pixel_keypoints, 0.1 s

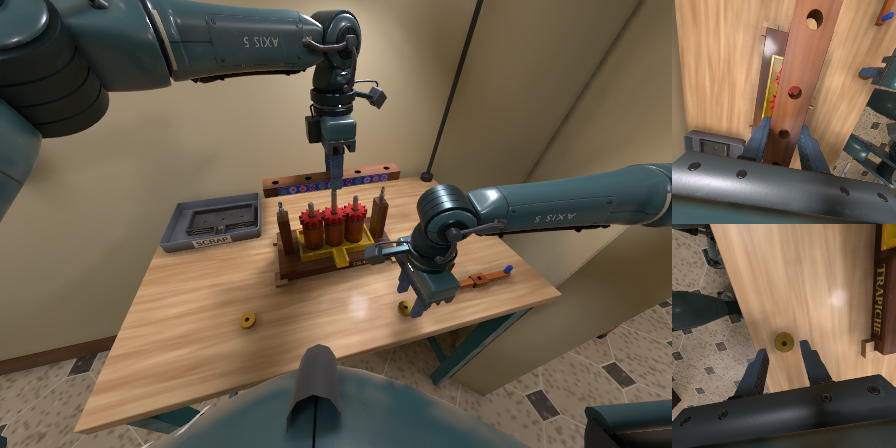R 141 144 428, 0 75 66, -25 -64 73, 42. L -5 -92 442, 0 74 67, 24 65 -72, 36. Base. Head -4 42. Camera 438, 0 -75 -67

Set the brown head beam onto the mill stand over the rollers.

R589550500 L496340515499443521495426504 B500500500
